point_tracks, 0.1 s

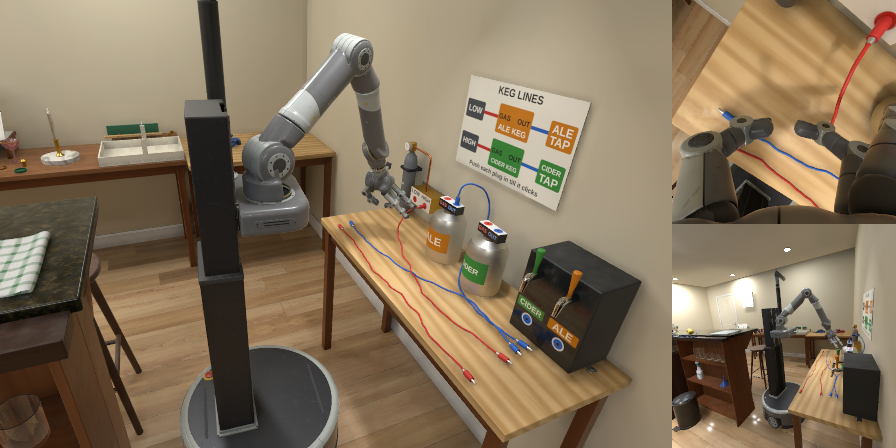R 188 -78 1704, 15 71 69, 83 28 -48, 25, tips 0 -25 158, 30 125 157, 0 23 160, -30 125 157. Base. Camera 1610, 4 -88 -47
0: (378.3, 181.5, 1.622)
1: (375.8, 202.7, 1.715)
2: (385.5, 205.6, 1.694)
3: (0.000, -0.025, 0.158)
4: (0.030, 0.125, 0.157)
5: (0.000, 0.023, 0.160)
6: (-0.030, 0.125, 0.157)
base: (0.000, 0.000, 0.000)

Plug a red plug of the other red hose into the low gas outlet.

0: (372.4, 183.4, 1.617)
1: (368.6, 204.1, 1.712)
2: (379.0, 206.5, 1.696)
4: (0.030, 0.124, 0.157)
